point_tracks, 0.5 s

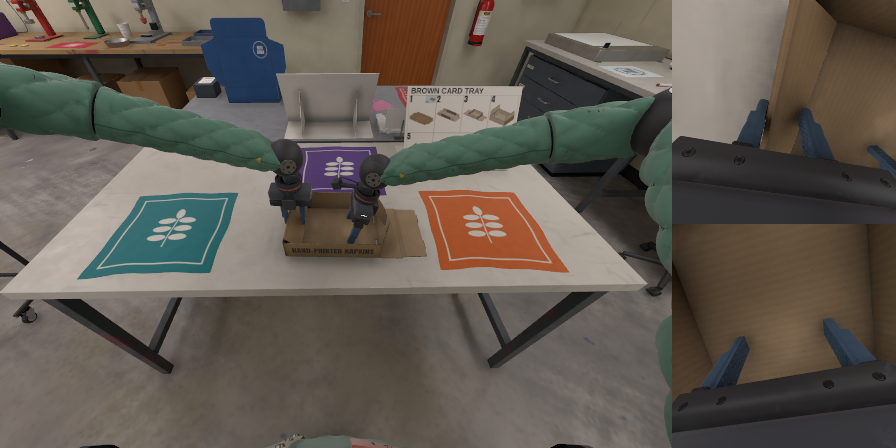R 46 10 793, -27 67 69, 2 -71 70, 90. L -122 -14 774, 0 70 72, 100 1 -1, 37. Base. Head 0 45. Camera 588, 0 -70 -71
0: (363.3, 197.1, 0.710)
1: (350.3, 239.8, 0.754)
2: (349.6, 213.8, 0.831)
10: (288.9, 186.3, 0.688)
11: (303.7, 218.6, 0.773)
12: (284.5, 218.3, 0.774)
base: (0.000, 0.000, 0.000)
head: (-0.001, 0.784)

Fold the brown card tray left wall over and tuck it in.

0: (363.1, 199.0, 0.714)
1: (350.2, 241.4, 0.758)
2: (349.5, 215.3, 0.835)
10: (287.0, 190.3, 0.698)
11: (299.4, 221.7, 0.783)
12: (284.9, 221.6, 0.784)
head: (-0.002, 0.782)
